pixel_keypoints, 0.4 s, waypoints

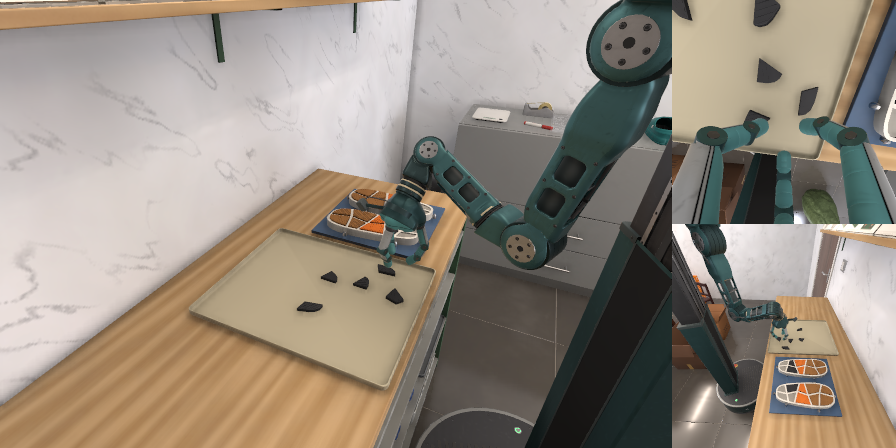R 141 75 922, -4 85 53, 72 -34 61, 43, tips 0 -30 152, 26 15 153, -26 15 152. Base. Camera 622, 1 -86 -51

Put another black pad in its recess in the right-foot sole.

R564518464552597457566573472i500500500m499500500 B500500500
